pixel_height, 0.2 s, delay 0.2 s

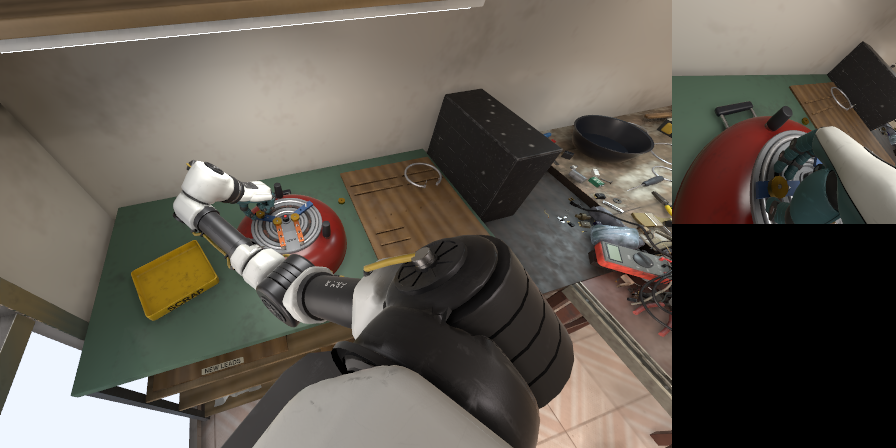R -220 601 531, -1 100 0, 67 1 74, 27, tips 15 26 124, 24 68 125, 6 68 125, -10 41 65, -22 39 60. Base. Head -51 51. Camera 732, 0 78 63, 100 0 0

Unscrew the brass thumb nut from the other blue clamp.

R259211129500551499501t500500500i500499500m500500500r500499500l500500500 B500500500
